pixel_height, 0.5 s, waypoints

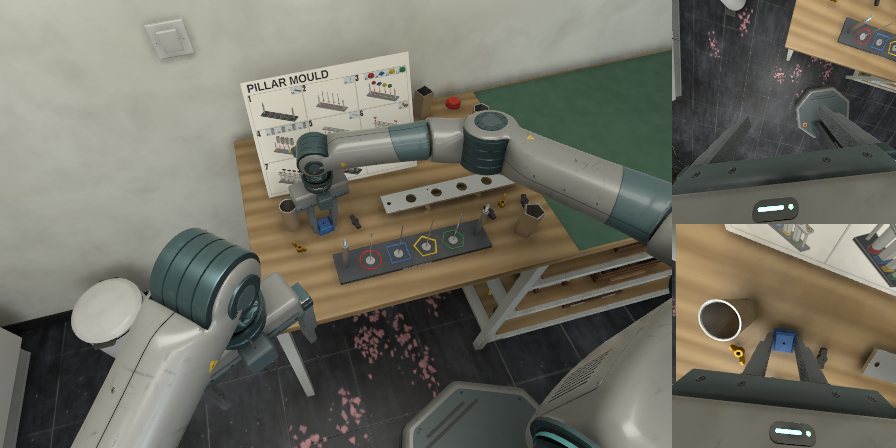R -74 881 587, 1 100 1, 92 -1 39, 40. L -122 568 154, 0 100 0, 79 0 62, 128. Base. Camera 897, -4 83 55, 100 5 0

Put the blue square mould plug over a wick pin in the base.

R371205167500512500490 L266363330 B500500500
